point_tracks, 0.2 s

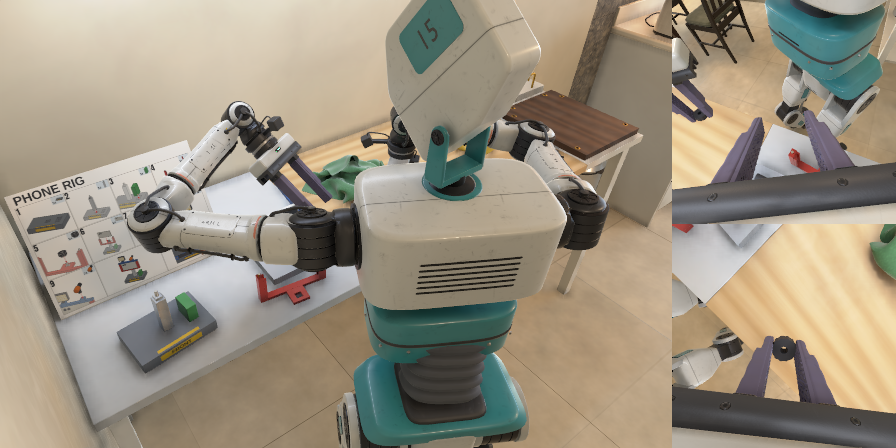R 154 -43 1362, -1 76 64, 25 -62 74, 29. L -38 -45 1185, 68 71 18, -42 58 -70, 55. Base. Camera 954, 0 -77 -64
0: (398.3, 167.9, 1.284)
1: (392.7, 212.1, 1.344)
2: (395.9, 200.8, 1.380)
10: (281.2, 164.4, 1.163)
11: (310.8, 212.7, 1.159)
12: (325.6, 194.2, 1.211)
base: (0.000, 0.000, 0.000)

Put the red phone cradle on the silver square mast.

0: (398.3, 168.1, 1.285)
1: (393.7, 208.9, 1.354)
2: (395.0, 204.2, 1.369)
10: (284.1, 171.0, 1.195)
11: (308.2, 220.1, 1.180)
12: (327.2, 203.1, 1.228)
